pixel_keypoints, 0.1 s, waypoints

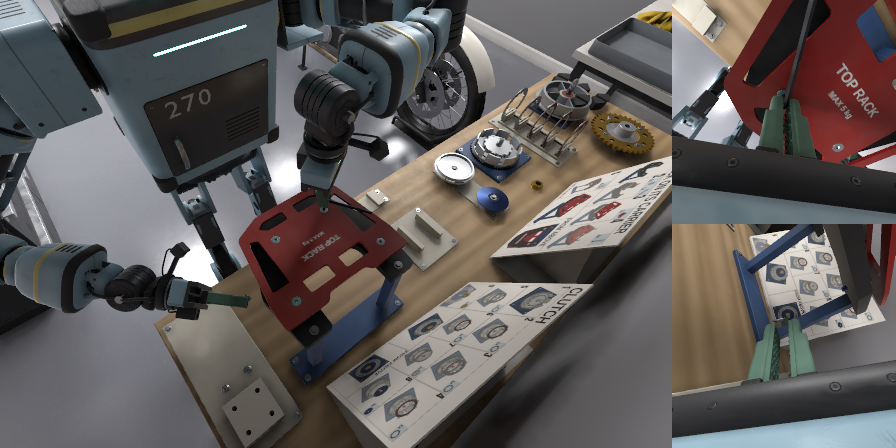R -186 153 691, 98 15 8, 12 -26 -96, 11. L -22 -47 657, -5 58 82, -30 77 -56, 4. Base. Camera 771, 5 -57 -82

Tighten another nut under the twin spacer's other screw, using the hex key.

R351584522412595498409600512 L489389500485466503489456497 B500499500
